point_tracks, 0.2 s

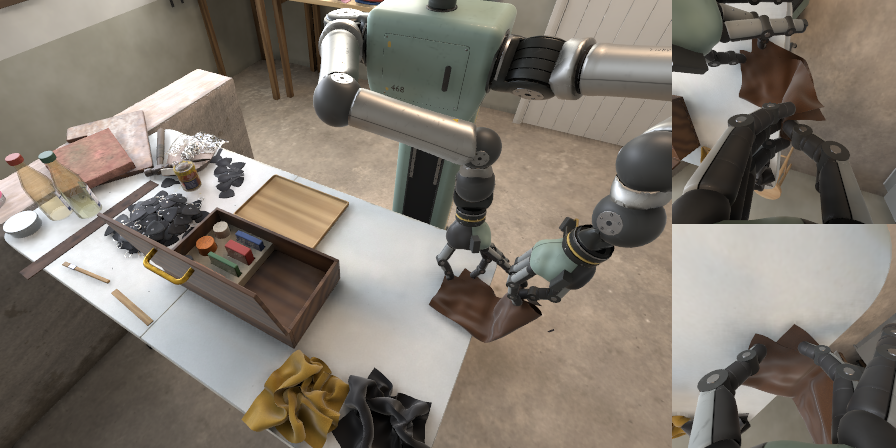R 297 114 835, 9 84 53, 100 -7 -7, 36, tips 0 -29 146, 23 102 129, 0 24 147, -23 102 129. L 344 123 665, -19 56 81, 84 52 -16, 0, tips 0 8 145, 23 3 144, 0 -8 150, -23 2 144. Base. Camera 729, -4 -67 -74
0: (467.6, 229.0, 0.771)
1: (450.0, 272.5, 0.837)
2: (474.5, 271.2, 0.833)
3: (0.000, -0.029, 0.146)
4: (0.023, 0.102, 0.129)
5: (0.000, 0.024, 0.147)
6: (-0.023, 0.102, 0.129)
10: (566.0, 258.6, 0.568)
11: (525.2, 292.5, 0.664)
12: (515.2, 286.5, 0.667)
13: (0.000, 0.008, 0.145)
14: (0.023, 0.003, 0.144)
15: (0.000, -0.008, 0.150)
16: (-0.023, 0.002, 0.144)
base: (0.000, 0.000, 0.000)

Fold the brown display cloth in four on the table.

0: (469.0, 229.8, 0.774)
1: (450.7, 272.8, 0.840)
2: (473.7, 271.9, 0.837)
3: (0.000, -0.026, 0.146)
4: (0.023, 0.103, 0.130)
6: (-0.023, 0.103, 0.129)
10: (565.8, 258.7, 0.568)
11: (525.0, 292.6, 0.664)
12: (515.1, 286.6, 0.667)
13: (0.000, -0.003, 0.140)
14: (0.023, 0.003, 0.145)
15: (0.000, 0.005, 0.144)
